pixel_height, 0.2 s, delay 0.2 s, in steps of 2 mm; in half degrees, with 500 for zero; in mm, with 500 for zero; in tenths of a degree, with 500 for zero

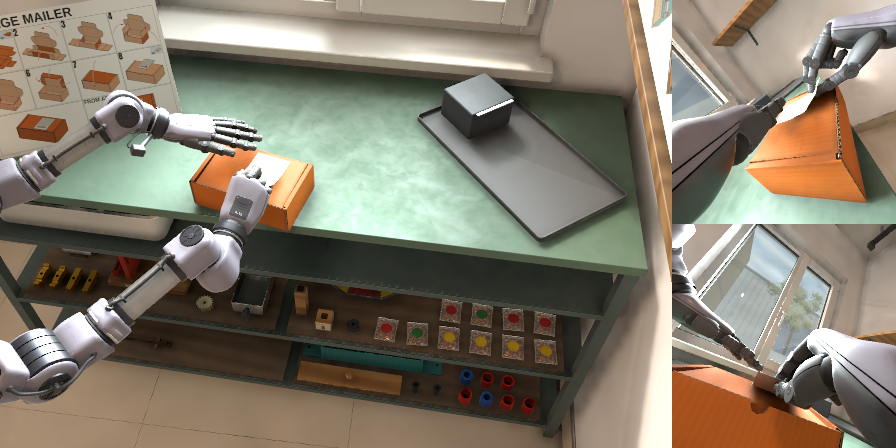R -188 971 951, 15 50 86, 31 -84 44, 0, tips 15 42 124, 21 52 125, 5 55 124, -12 43 56, -28 40 50. L -270 1013 1044, 35 94 -2, -93 34 -13, 28, tips 56 -104 74, 30 -140 101, 5 -153 103, -20 -144 98, -44 -122 85. Base. Camera 1866, -1 76 65, 100 2 0

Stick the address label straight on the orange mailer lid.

Rt502508497i499494498m500498499r500499500l500500500 L222167423500500500501t501501500i500497496m500499499r500500500l500500501
